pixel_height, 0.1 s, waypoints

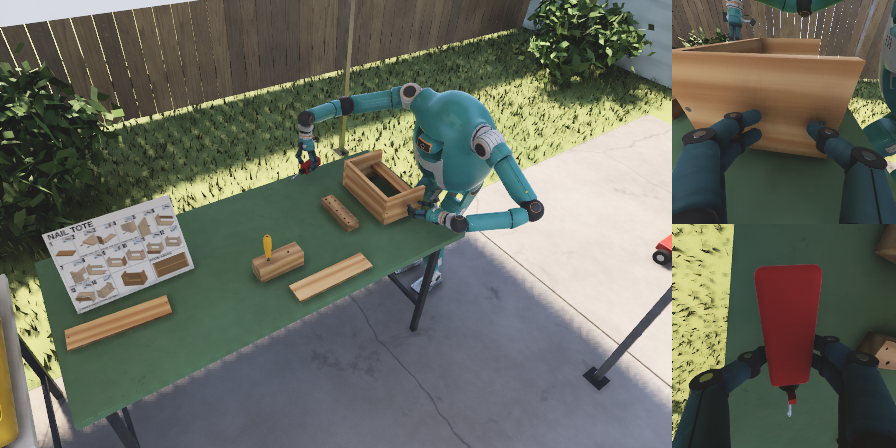R -75 1275 1756, 4 98 -19, 79 -15 -60, 35, tips 0 -23 143, 12 29 147, -12 29 148. L 416 1285 1513, -63 25 74, 77 4 64, 50, tips 0 34 145, 12 -33 146, -12 -33 146. Base. Camera 1359, 3 68 73, 100 -5 0

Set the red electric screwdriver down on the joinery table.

R301178063501521505486t500537479i500465486m500463485 L414205074500499499501t500501500i500499500m500500500 B500500500
